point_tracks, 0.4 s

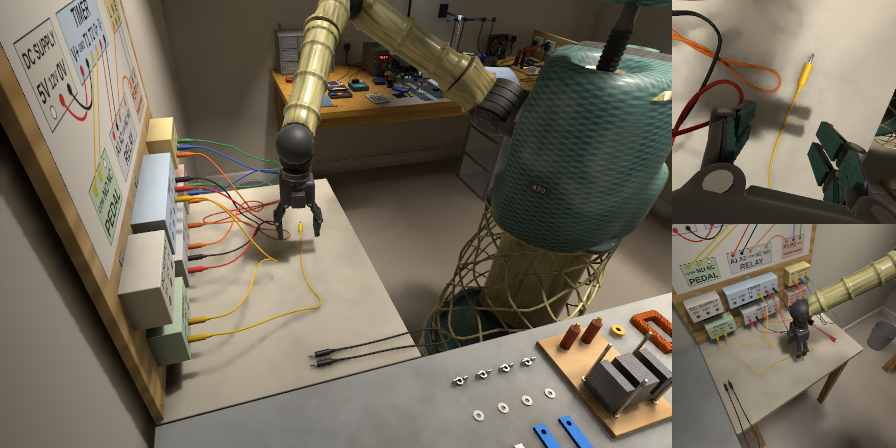R -95 11 997, -3 80 60, 99 -7 14, 78. Base. Camera 676, 3 -80 -61
0: (295.9, 186.7, 0.925)
1: (277.8, 228.5, 0.991)
2: (316.6, 225.8, 1.004)
base: (0.000, 0.000, 0.000)

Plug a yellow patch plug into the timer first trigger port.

0: (296.2, 184.1, 0.937)
1: (286.3, 224.9, 1.006)
2: (309.0, 223.5, 1.013)
